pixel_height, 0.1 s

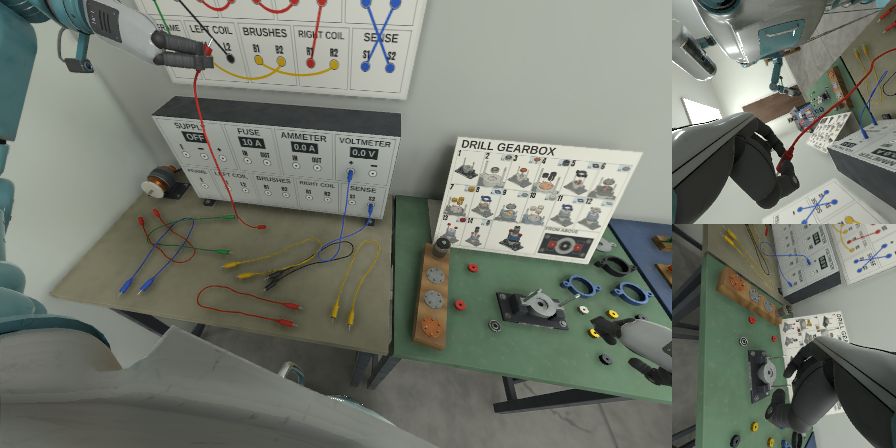R 468 455 104, 35 92 19, -47 0 88, 11, tips 18 28 106, 17 66 108, 6 43 74. L -195 139 449, 69 41 60, -66 0 75, 2, tips 18 -34 106, 19 -57 108, 7 -45 63. Base. Head 21 51. Camera 618, 0 77 64, 100 0 0

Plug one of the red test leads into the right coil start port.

R619350163500500500501t500500500i500500499m500500500 L204075467500501500498t501490495i502511494m500500500 B500500500
